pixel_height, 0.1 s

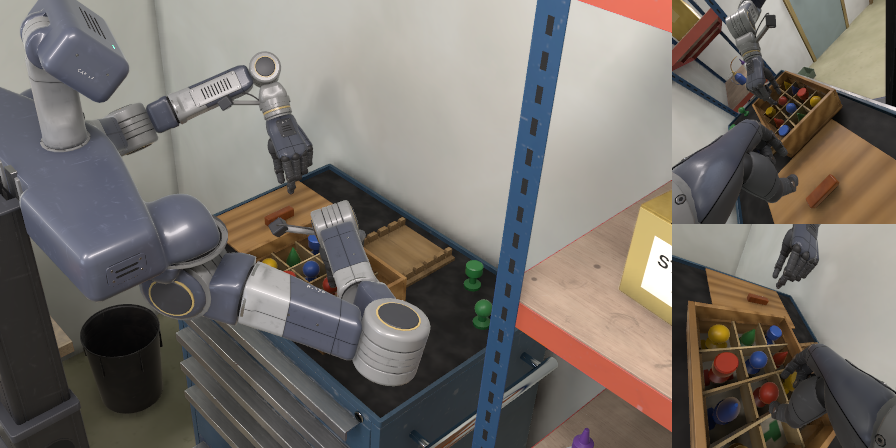R -1 1011 1250, 0 100 5, 11 -5 99, 23, tips 14 20 125, 15 73 125, 7 44 71, -10 41 61, -22 39 57. L -103 962 1483, 2 100 -3, -46 3 89, 18, tips 15 -24 124, 15 -70 125, 6 -43 74, -10 -40 66, -22 -39 59. Base. Camera 1090, 0 58 81, 100 0 0

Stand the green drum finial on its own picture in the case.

R349262094499505498501t500501500i500500500m500500501r500500501l501500502 L285182128500500500501t500500500i500500500m500500500r500500500l500500499 B500500500
